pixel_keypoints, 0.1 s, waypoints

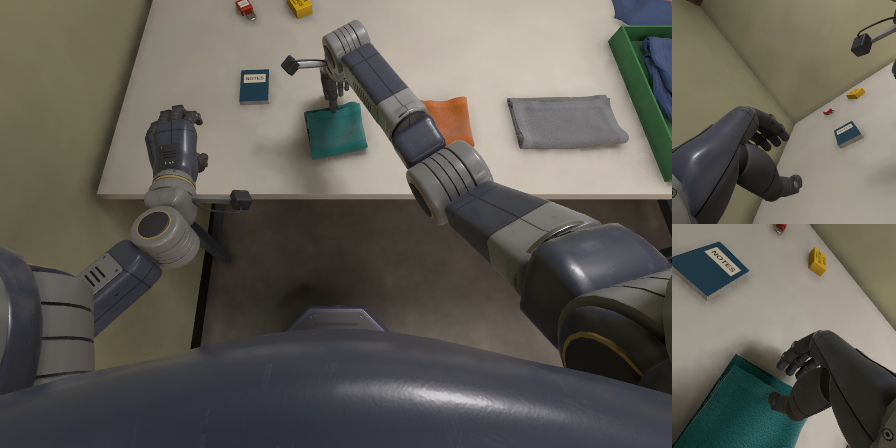R -11 -298 800, 2 48 88, -18 -86 48, 31, tips 15 24 124, 21 70 126, 4 70 125, -13 71 121, -28 73 109. L -253 -155 609, -11 -32 94, 13 94 33, 49, tips 14 -15 125, 21 -79 126, 4 -79 126, -13 -80 122, -28 -82 109. Base. Head 0 69. Camera 684, 0 -36 -93

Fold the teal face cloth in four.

R490235501495317501491292504t500500500i500501500m500500500r500500500l500501500 L341382499368404501358342498t500500500i500501500m500500500r500500500l500500500 B499500500 E501499
